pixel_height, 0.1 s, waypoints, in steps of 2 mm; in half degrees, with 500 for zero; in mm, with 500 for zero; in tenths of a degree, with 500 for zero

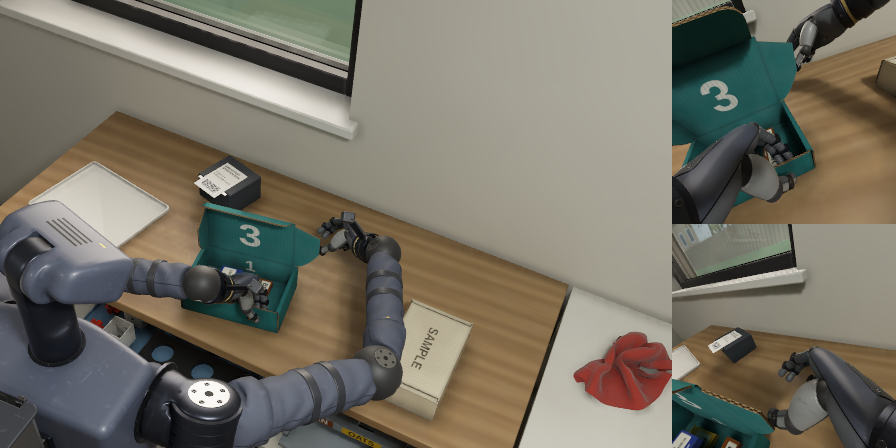R 68 1257 1222, -72 67 19, 26 0 97, 47, tips 14 16 125, 23 78 126, 6 78 125, -10 40 66, -21 39 59. L -62 1325 1061, 33 94 -9, -26 0 -96, 16, tips 15 -31 124, 23 -63 126, 6 -63 126, -10 -40 66, -22 -39 60. Base. Camera 2160, 6 70 71, 100 -8 0

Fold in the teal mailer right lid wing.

R320240452500501500501t500500500i500500500m500500500r500500500l500500500 L257311418500500500494t500497500i500506499m500505499r500500500l500500500 B500500500
